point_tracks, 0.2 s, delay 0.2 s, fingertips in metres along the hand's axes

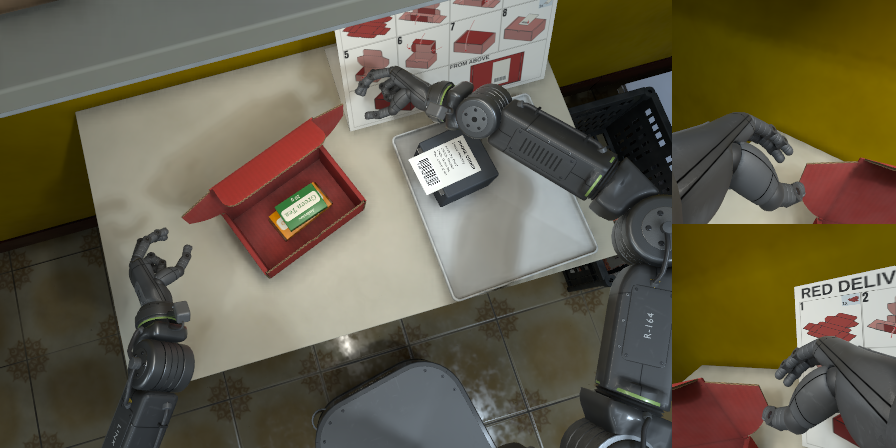R 52 -206 925, -80 32 51, -27 -95 17, 31, tips 13 18 104, 20 61 105, 5 61 105, -8 34 56, -18 33 50. L -257 31 866, 36 -63 69, 87 49 -2, 31, tips 12 -18 104, 20 -61 106, 5 -61 105, -8 -34 55, -18 -33 50. Base. Camera 1052, 0 -21 -98
0: (428.4, 68.2, 0.863)
1: (370.2, 115.1, 0.920)
2: (361.6, 87.9, 0.929)
3 thumb: (0.013, 0.018, 0.104)
4 index: (0.020, 0.061, 0.105)
5 middle: (0.005, 0.061, 0.105)
6 ring: (-0.008, 0.034, 0.056)
7 little: (-0.018, 0.033, 0.050)
10: (125.7, 297.0, 0.783)
11: (187.0, 250.3, 0.865)
12: (159.3, 234.7, 0.866)
13 thumb: (0.012, -0.018, 0.104)
14 index: (0.020, -0.061, 0.106)
15 middle: (0.005, -0.061, 0.105)
16 ring: (-0.008, -0.034, 0.055)
17 little: (-0.018, -0.033, 0.050)
base: (0.000, 0.000, 0.000)

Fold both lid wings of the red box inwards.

0: (425.9, 67.6, 0.864)
1: (365.2, 112.1, 0.916)
2: (358.1, 84.9, 0.927)
6 ring: (-0.009, 0.034, 0.056)
10: (119.6, 285.6, 0.793)
11: (183.8, 241.1, 0.870)
12: (157.0, 226.1, 0.876)
13 thumb: (0.013, -0.018, 0.104)
